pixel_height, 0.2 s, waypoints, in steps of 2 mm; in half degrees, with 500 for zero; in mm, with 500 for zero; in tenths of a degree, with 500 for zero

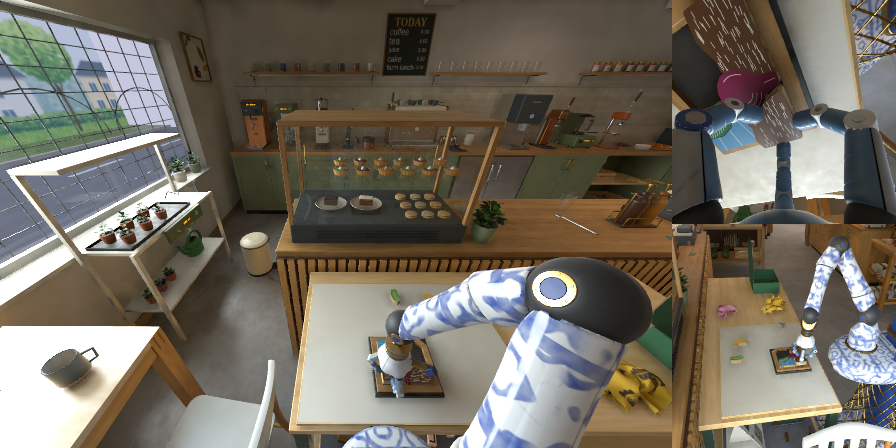R 161 722 326, 4 100 5, -81 6 -58, 41, tips 0 -33 134, 17 9 131, -29 16 140. Base. Camera 1581, 0 52 85, 100 0 0

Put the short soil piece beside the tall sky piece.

R391374428500500500485t500512494i493493495m507492497 B500500500
